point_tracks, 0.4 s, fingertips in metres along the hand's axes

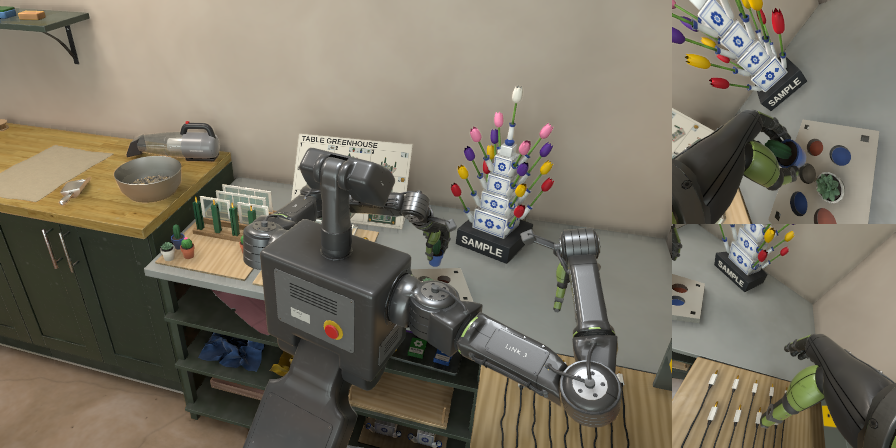R 522 157 1272, 1 85 53, 54 -45 71, 96, tips 15 -12 123, 21 106 124, 4 106 125, -13 107 122, -28 104 102. L 292 82 1626, 1 85 53, -66 40 -63, 38, tips 15 -19 124, 24 -72 126, 6 -71 125, -10 -43 56, -22 -42 51. Base. Camera 1065, -1 -85 -53
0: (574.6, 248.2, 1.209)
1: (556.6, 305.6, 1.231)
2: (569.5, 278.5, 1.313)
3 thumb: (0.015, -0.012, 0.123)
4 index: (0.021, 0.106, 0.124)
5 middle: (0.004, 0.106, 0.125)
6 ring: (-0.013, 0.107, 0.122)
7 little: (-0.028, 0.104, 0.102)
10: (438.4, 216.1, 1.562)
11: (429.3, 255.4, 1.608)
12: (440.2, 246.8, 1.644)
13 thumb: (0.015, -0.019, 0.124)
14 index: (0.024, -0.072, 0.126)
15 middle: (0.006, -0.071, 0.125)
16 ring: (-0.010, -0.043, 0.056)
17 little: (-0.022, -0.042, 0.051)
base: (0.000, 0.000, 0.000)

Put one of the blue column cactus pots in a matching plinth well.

0: (574.7, 248.4, 1.208)
1: (556.7, 305.7, 1.230)
2: (569.5, 278.6, 1.313)
10: (453.6, 235.3, 1.537)
11: (445.4, 273.5, 1.587)
12: (453.4, 266.7, 1.614)
13 thumb: (0.016, -0.034, 0.122)
14 index: (0.023, -0.064, 0.124)
15 middle: (0.006, -0.063, 0.123)
16 ring: (-0.010, -0.042, 0.056)
17 little: (-0.021, -0.042, 0.051)
